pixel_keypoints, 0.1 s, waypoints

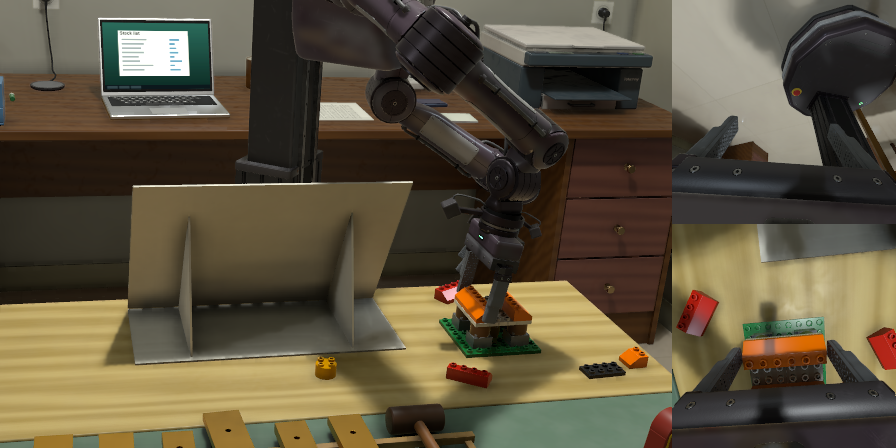R 226 123 1640, -23 93 29, -24 -34 91, 103. L 281 80 2249, -56 78 28, -16 23 -96, 110. Base. Camera 1472, 6 -94 -34

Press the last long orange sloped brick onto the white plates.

R658508500653637499624588502 L658489500625565500627541500 B500500500
